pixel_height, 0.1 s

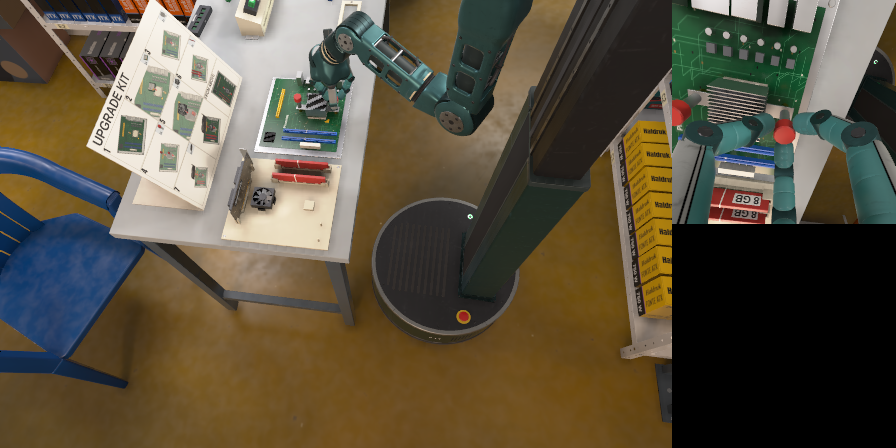R -83 902 758, -1 100 0, 89 0 -46, 19, tips 0 -18 152, 16 9 152, -15 9 152. Base. Camera 968, -8 91 41, 100 9 0

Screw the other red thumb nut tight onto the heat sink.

R333097066500491499499t500501500i499500500m501500500 B500500500
